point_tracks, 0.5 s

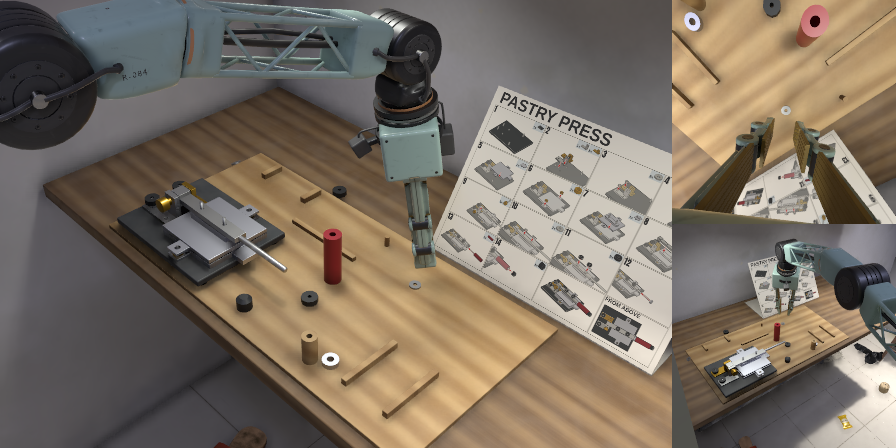R 138 34 1205, 16 79 59, 3 -60 80, 34. Base. Camera 844, 0 -80 -60
0: (414.6, 181.6, 1.135)
1: (423.4, 255.1, 1.184)
2: (421.2, 233.8, 1.227)
base: (0.000, 0.000, 0.000)

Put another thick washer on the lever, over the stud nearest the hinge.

0: (412.2, 199.8, 1.156)
1: (422.0, 271.1, 1.205)
2: (419.8, 249.6, 1.248)
